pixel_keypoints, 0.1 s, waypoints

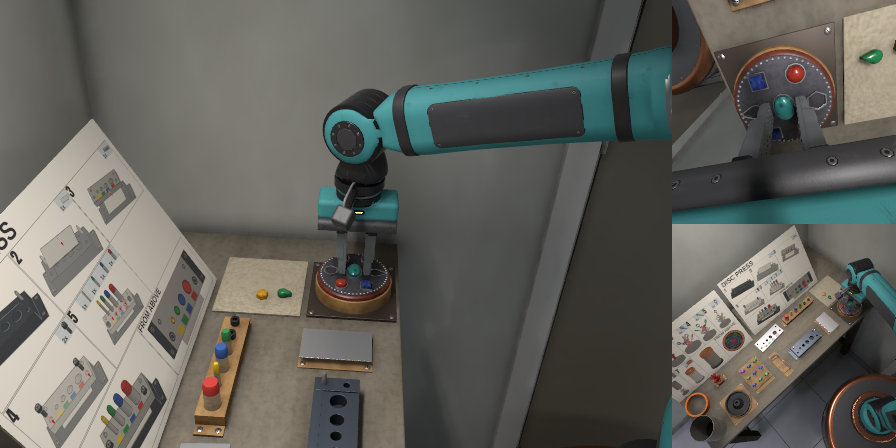R 28 61 956, -3 84 54, -100 -5 3, 26. Camera 619, 3 -84 -54

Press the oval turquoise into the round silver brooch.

R519447494532552494497550495
